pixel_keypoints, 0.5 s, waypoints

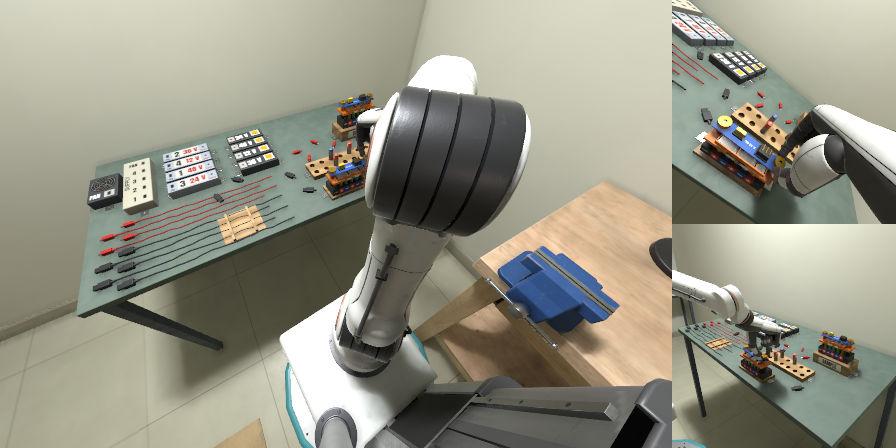R 104 -234 762, -4 54 84, -54 -71 44, 8, tips 21 46 176, 22 87 178, 10 63 90, -14 59 81, -31 59 73. Base. Camera 589, 0 -60 -80

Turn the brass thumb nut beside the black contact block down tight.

R535348500531399503528393497t480506500i518495500m500500506r500499505l502499504
